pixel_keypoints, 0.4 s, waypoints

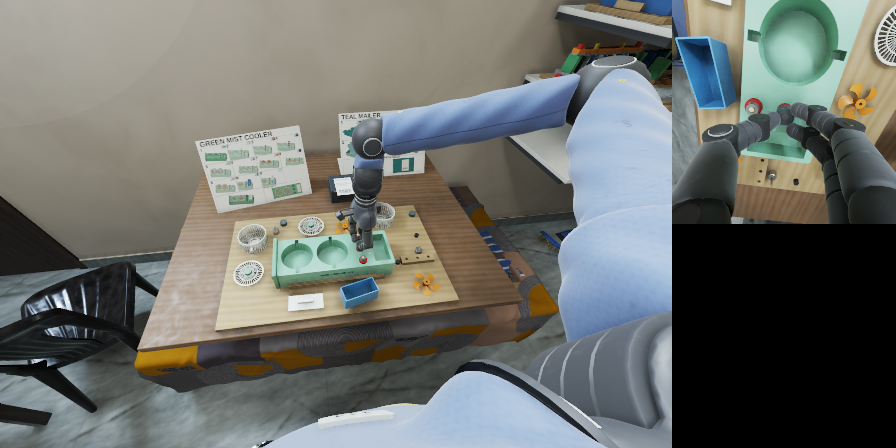R 81 55 844, 0 67 74, -25 -71 65, 10, tips 0 -16 177, 15 18 180, -15 14 178. Base. Head -18 47. Camera 1587, 0 -68 -73

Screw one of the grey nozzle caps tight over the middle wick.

R526484495525526500522519491t500500500i500497498m500500501 B500500500
